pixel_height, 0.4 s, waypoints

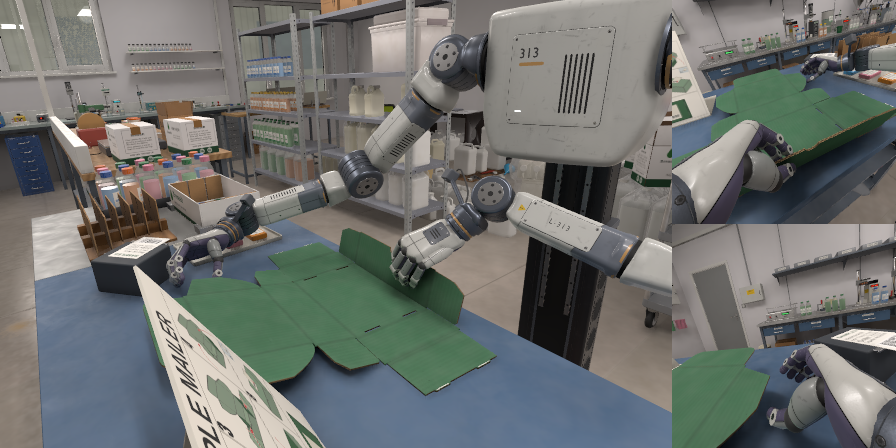R -311 394 776, 13 55 -83, -86 -35 -36, 52, tips 14 13 124, 21 80 125, 4 80 125, -12 81 122, -28 83 109. L 117 381 745, -28 88 39, 90 10 43, 0, tips 19 -41 123, 26 -53 125, 4 -54 124, -13 -54 123, -28 -53 109. Base. Camera 428, -2 35 94, 100 5 0

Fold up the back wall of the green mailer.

R196283031500499499499t500500500i500500500m500499500r500501500l500500500 L402271043500500499500t499472486i494515493m500505498r500502500l500500500 B500500500
